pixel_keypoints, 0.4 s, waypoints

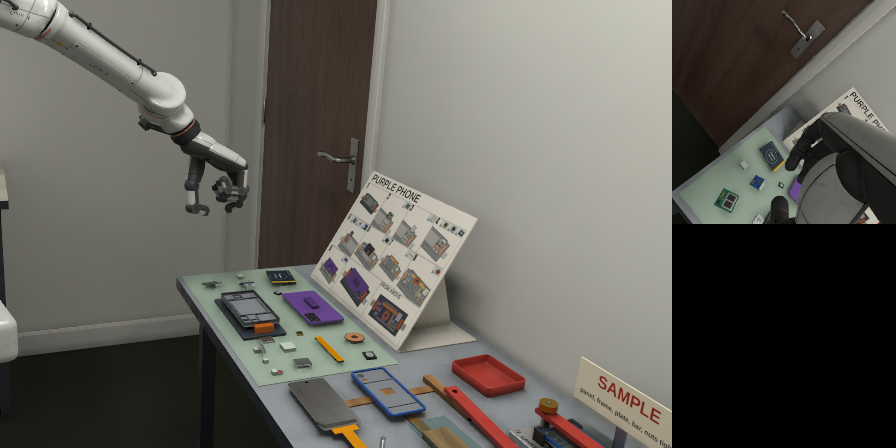R -263 -19 1582, 1 99 17, 77 -11 63, 23, tips 23 36 154, 24 98 156, 9 62 105, -14 57 94, -30 55 84. Base. Camera 1395, 8 -96 -28

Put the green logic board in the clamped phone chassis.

R379473518373553519387550516t500500500i500500500m500500500r500500499l501500500 B500500500
